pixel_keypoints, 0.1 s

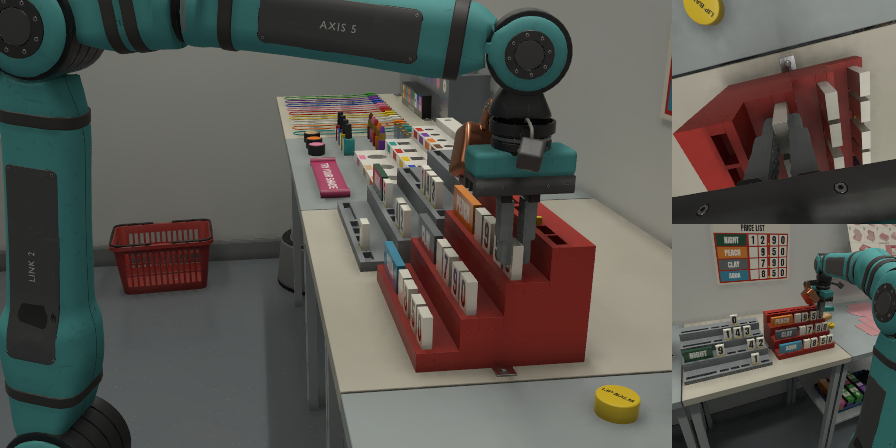R 201 32 858, 1 95 31, -99 4 -10, 11. Camera 432, -1 -95 -31

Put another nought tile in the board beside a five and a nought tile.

R682385500694539501655542499
